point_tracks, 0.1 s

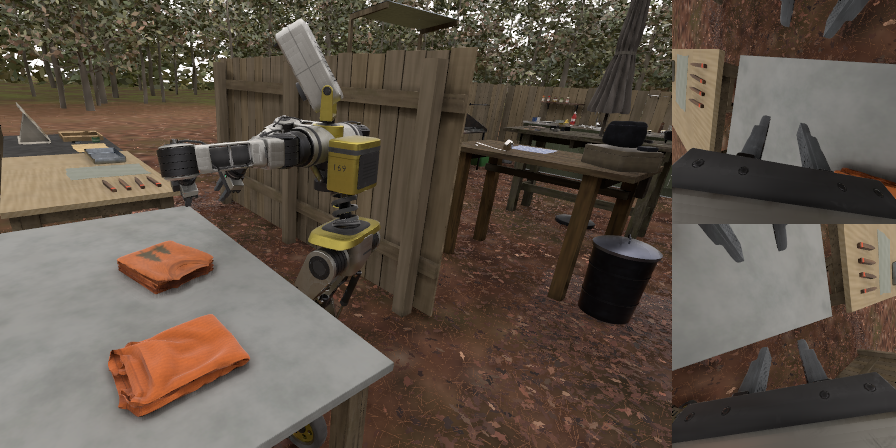R -440 -116 1398, -59 55 60, -46 -83 31, 38. L -537 -92 1318, -32 49 81, 46 83 -31, 38. Base. Camera 1347, 6 -93 -35
0: (232.2, 172.4, 1.326)
1: (221.8, 198.6, 1.389)
2: (216.2, 186.2, 1.407)
10: (184.6, 177.5, 1.221)
11: (187.6, 203.8, 1.309)
12: (182.2, 190.6, 1.327)
base: (0.000, 0.000, 0.000)

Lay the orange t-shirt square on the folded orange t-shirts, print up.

0: (232.2, 172.5, 1.325)
1: (221.8, 198.7, 1.388)
2: (216.2, 186.3, 1.406)
10: (184.5, 177.6, 1.220)
11: (187.5, 203.9, 1.308)
12: (182.1, 190.7, 1.326)
base: (0.004, 0.000, 0.058)
